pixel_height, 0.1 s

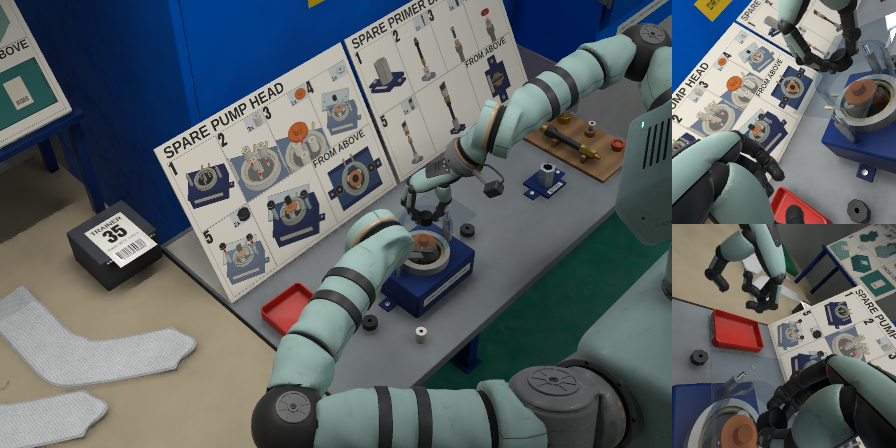R 121 1001 1000, 0 100 0, -99 0 10, 14, tips 13 25 104, 20 51 105, 5 52 105. L 16 1015 884, 0 100 0, 33 0 -94, 16, tips 14 -19 91, 14 -59 91, 5 -37 63. Base. Camera 1160, -2 71 70, 100 3 0

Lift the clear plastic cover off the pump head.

R429199188500500500486t502516495i498492497m500492496 L363275145500500500501t500500500i500500500m500500499
